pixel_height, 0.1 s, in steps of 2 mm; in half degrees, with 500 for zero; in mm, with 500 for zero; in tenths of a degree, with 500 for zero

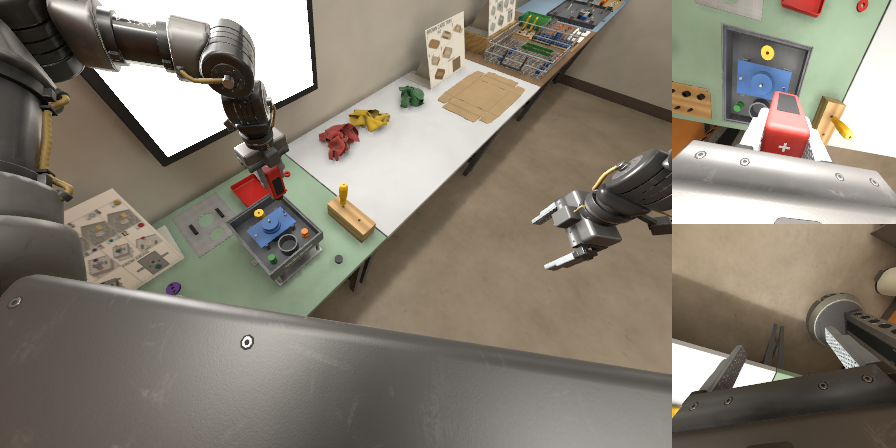R 488 467 233, 0 100 0, -21 0 -98, 110. L -172 454 419, -1 100 1, 72 0 69, 42. Base. Camera 1594, 0 86 52, 100 0 0

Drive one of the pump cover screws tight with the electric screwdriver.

R545241564 L271178569500500500490 B500500500
